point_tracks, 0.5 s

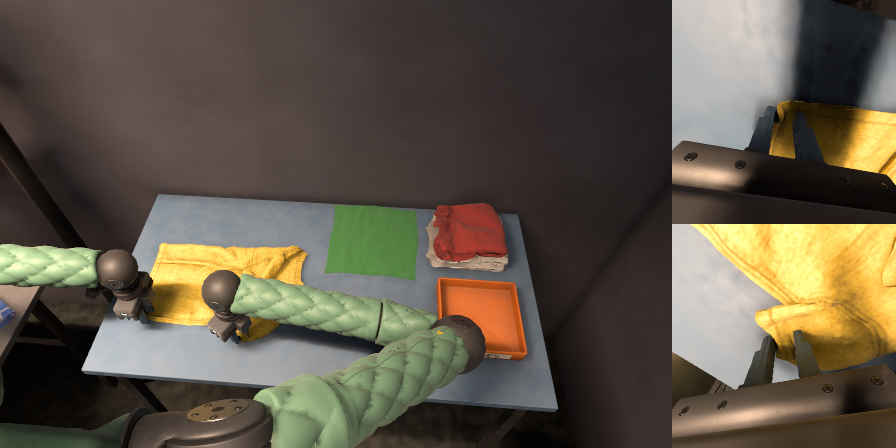R -239 272 1178, 2 62 78, 58 -64 50, 24. L -485 232 1216, 1 63 78, 9 -77 63, 24. Base. Camera 1097, -1 -63 -77
0: (229.5, 309.3, 1.084)
1: (232.6, 339.4, 1.167)
2: (244.8, 325.9, 1.189)
10: (129.7, 289.0, 1.123)
11: (148.7, 305.9, 1.230)
12: (143.0, 321.1, 1.202)
base: (0.000, 0.000, 0.000)

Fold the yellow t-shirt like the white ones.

0: (231.5, 309.2, 1.090)
1: (236.7, 336.7, 1.177)
2: (243.5, 329.1, 1.190)
10: (130.4, 288.2, 1.129)
11: (148.3, 308.4, 1.230)
12: (145.0, 317.1, 1.214)
